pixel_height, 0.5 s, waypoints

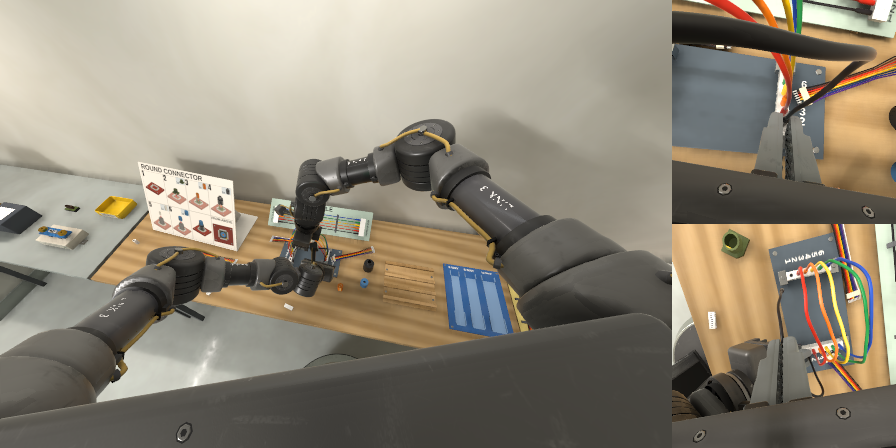R -108 628 378, -21 98 5, 19 -1 98, 2. L -46 767 381, 17 76 62, 96 1 -27, 5. Base. Camera 829, 0 80 59, 100 0 0

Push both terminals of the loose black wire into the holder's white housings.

R302244201500500500498 L323264051500500500495 B500500500
